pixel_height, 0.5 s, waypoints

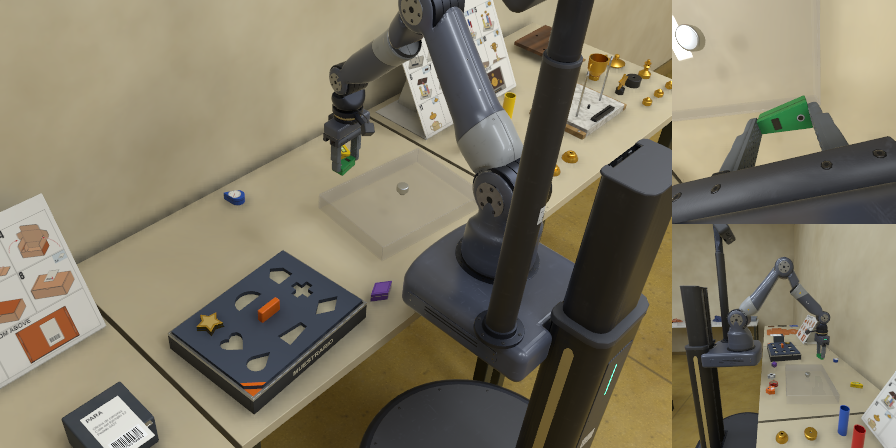R 49 1096 1510, 0 100 0, -66 0 -75, 55. Base. Camera 1232, 2 65 76, 100 -2 0

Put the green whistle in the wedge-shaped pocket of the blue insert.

R325214136499499500490 B500500500
